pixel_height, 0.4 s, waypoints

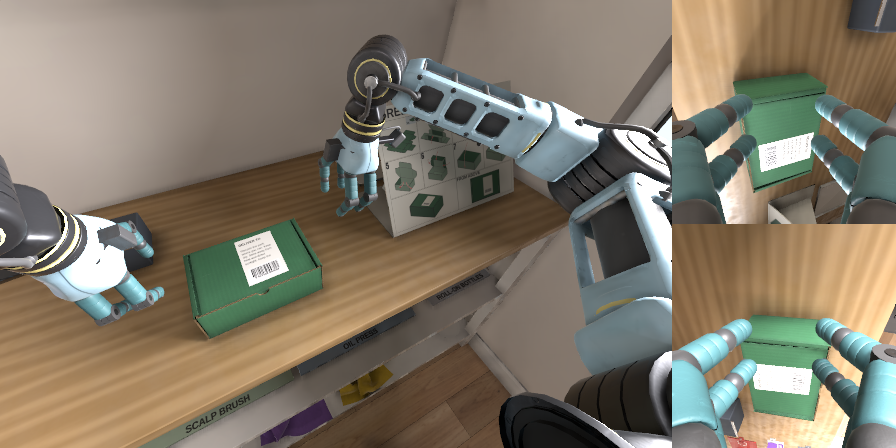R 11 327 403, -19 98 8, 46 16 -87, 47, tips 19 -32 131, 19 32 131, -19 32 131, -19 -31 131. L -271 316 217, -10 92 37, -44 -38 82, 46, tips 19 31 131, 19 -31 131, -19 -31 131, -19 31 131. Base. Camera 514, 0 71 71, 100 0 0

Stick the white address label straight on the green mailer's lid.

R347191189501500501499t500500500i500500500m500500500r500499500 L134275197500500500501t500500500i500500500m500500500r500500500 B500500500
